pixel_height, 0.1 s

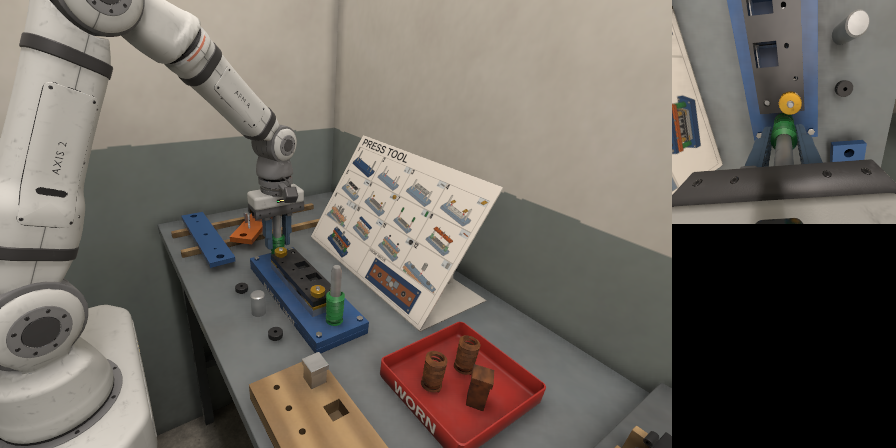R -113 415 748, 0 100 0, -85 0 -53, 31. Base. Camera 490, 2 44 90, 100 -4 0

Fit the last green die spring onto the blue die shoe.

R277240075500500500515 B500500500
